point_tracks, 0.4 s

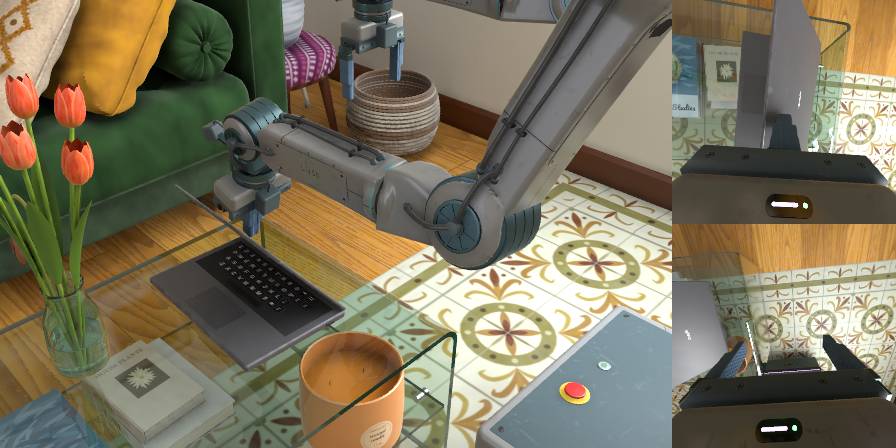R 65 -256 1322, 2 84 55, 73 -39 57, 110. L -134 4 1149, -12 64 76, 73 -46 50, 0. Camera 798, -2 -84 -55
0: (371.6, 15.7, 1.257)
1: (345.2, 91.7, 1.285)
2: (395.5, 71.8, 1.359)
10: (252.7, 173.3, 1.057)
11: (255.1, 222.8, 1.154)
12: (245.1, 228.7, 1.144)

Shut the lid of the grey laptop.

0: (371.6, 15.8, 1.257)
1: (345.2, 91.8, 1.286)
2: (395.5, 72.0, 1.359)
10: (226.2, 230.5, 1.067)
11: (227.4, 276.9, 1.161)
12: (217.0, 282.8, 1.150)
